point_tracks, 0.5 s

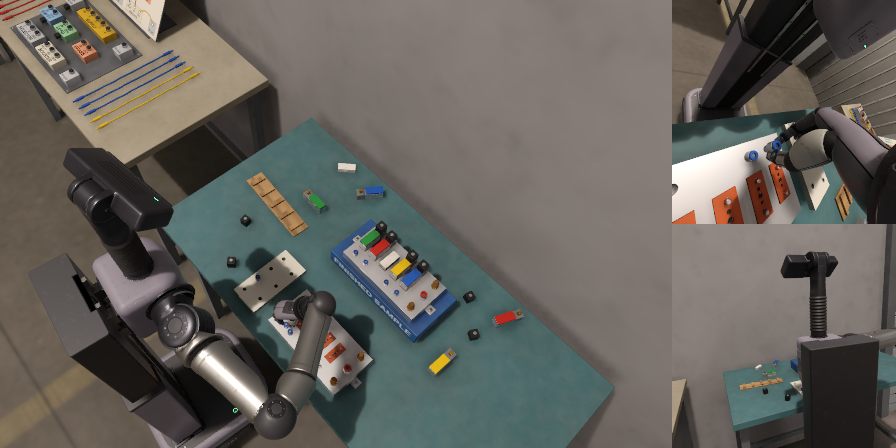R -136 271 1448, -3 50 86, -96 -26 11, 4, tips 13 27 105, 13 49 106, 6 38 54, -8 36 48. Base. Camera 2323, 4 -51 -86
0: (282.7, 306.1, 1.344)
1: (289.2, 323.5, 1.446)
2: (280.9, 321.0, 1.449)
3: (0.013, 0.027, 0.105)
4: (0.013, 0.049, 0.106)
5: (0.006, 0.038, 0.054)
6: (-0.008, 0.036, 0.048)
base: (0.000, 0.000, 0.000)

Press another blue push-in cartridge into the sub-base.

0: (308.4, 335.7, 1.333)
1: (312.3, 351.5, 1.434)
2: (305.3, 349.2, 1.437)
3: (0.014, 0.039, 0.101)
4: (0.015, 0.037, 0.102)
